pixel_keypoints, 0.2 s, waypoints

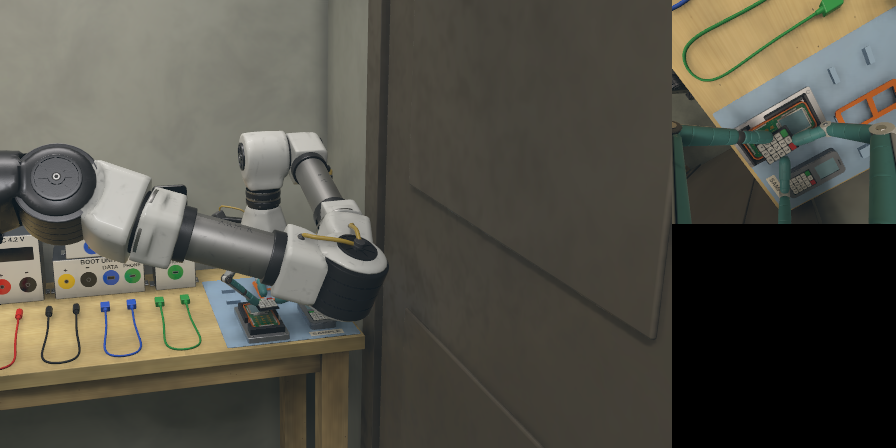R -126 157 1530, -1 94 34, 69 -24 68, 30, tips 0 -23 167, 16 9 166, -20 13 168. Base. Camera 1407, 1 -96 -28

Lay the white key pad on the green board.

R425547491419646494434636487t500504498i501500500m503494498 B500500500
